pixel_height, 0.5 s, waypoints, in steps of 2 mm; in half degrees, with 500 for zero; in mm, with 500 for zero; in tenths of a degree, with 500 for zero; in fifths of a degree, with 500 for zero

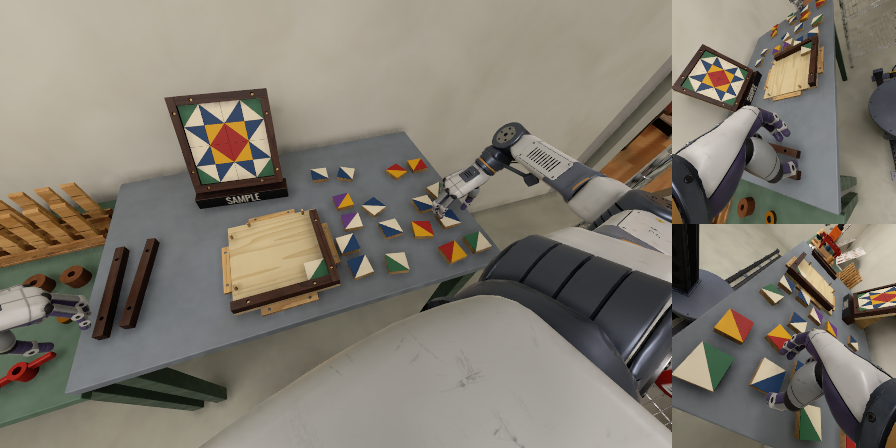R 335 579 497, 1 100 0, -95 1 -30, 64, tips 15 7 124, 24 86 125, 6 86 125, -10 41 66, -21 39 60. L -466 471 125, -1 100 0, -65 -1 -76, 38, tips 15 -20 125, 24 -74 125, 6 -73 125, -10 -40 66, -21 -39 59. Base. Head -35 52. Camera 1432, 0 79 61, 100 0 0

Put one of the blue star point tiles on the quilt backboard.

R448214414500500501501t500500500i500500500m500500500l500500500 L062333481t500500500r500500500l500500500 B500500500 E500500
